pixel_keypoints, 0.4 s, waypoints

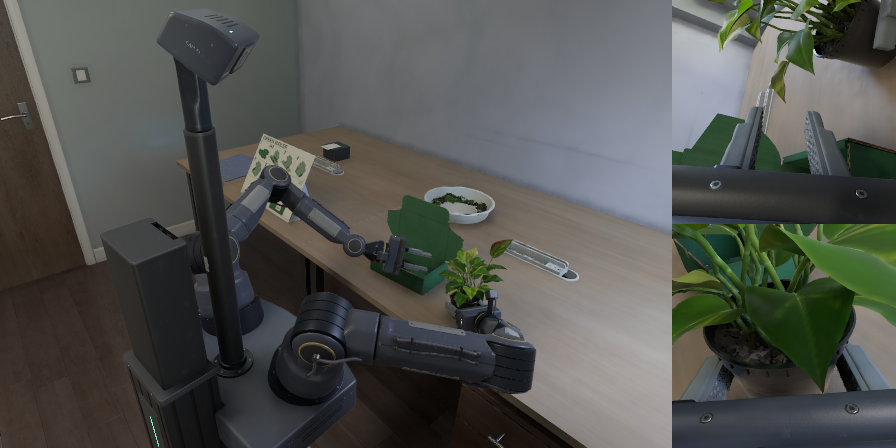R 373 237 1295, -21 -22 95, 98 -10 19, 74. L 273 116 1334, 98 22 1, -22 96 17, 34. Base. Camera 848, 0 -89 -46

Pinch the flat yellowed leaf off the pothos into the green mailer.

R649655479616629485643626480 L564560480602578479605554473 B500500500
